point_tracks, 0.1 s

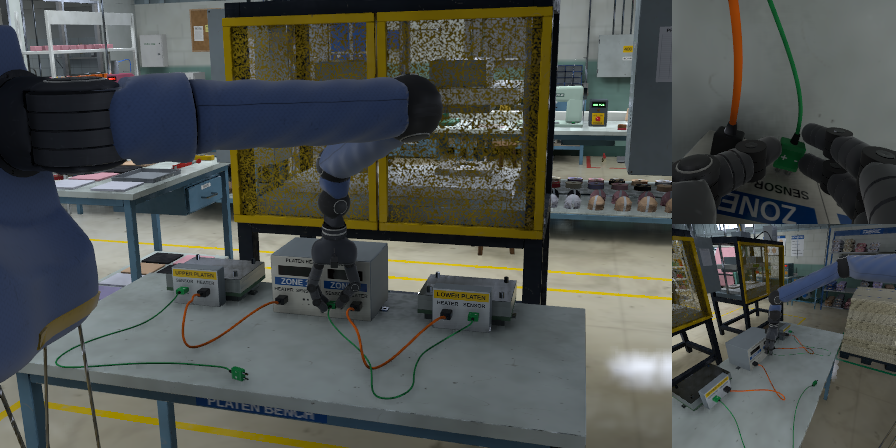R -4 193 1850, 0 93 38, -100 -2 5, 17, tips 0 -14 176, 15 26 181, -15 25 179. Base. Camera 700, -3 -97 -24
0: (333.3, 256.3, 1.804)
1: (340.8, 300.0, 1.849)
2: (326.1, 299.6, 1.851)
3: (0.000, -0.014, 0.176)
4: (0.015, 0.026, 0.181)
5: (-0.015, 0.025, 0.179)
base: (0.000, 0.000, 0.000)

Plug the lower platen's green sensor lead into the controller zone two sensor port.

0: (333.7, 256.1, 1.807)
1: (338.2, 299.7, 1.852)
2: (329.7, 299.5, 1.853)
3: (0.000, 0.001, 0.170)
5: (-0.015, 0.001, 0.170)
